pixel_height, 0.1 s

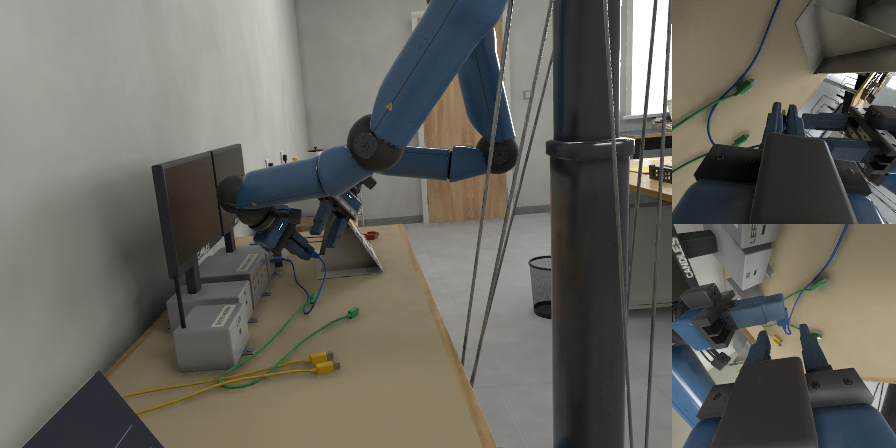R -50 262 1166, -43 70 -57, 52 71 48, 44. L -96 292 1160, 52 70 48, 52 -71 48, 10. Base. Camera 411, -2 20 98, 100 9 0

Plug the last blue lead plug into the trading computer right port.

R323236148 L304251119500500500490 B500500500
